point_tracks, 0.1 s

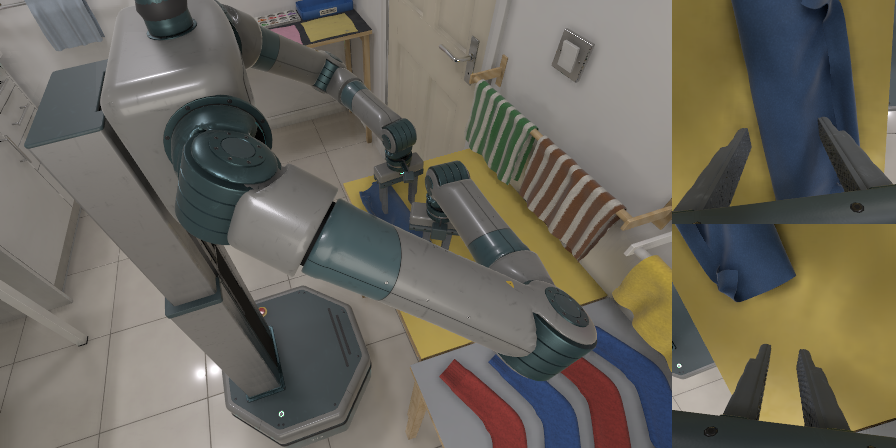R 244 78 932, 9 63 77, 97 12 -22, 30. L 188 -60 1125, 12 61 78, -93 34 -12, 76. Base. Camera 1641, -9 -63 -77
0: (437.9, 224.1, 0.839)
1: (422.1, 252.6, 0.937)
2: (442.4, 255.4, 0.926)
10: (397.4, 174.8, 1.031)
11: (382.7, 208.4, 1.119)
12: (411.5, 197.9, 1.130)
base: (0.000, 0.000, 0.000)

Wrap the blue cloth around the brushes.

10: (397.1, 179.3, 1.041)
11: (383.2, 212.3, 1.130)
12: (411.7, 201.3, 1.140)
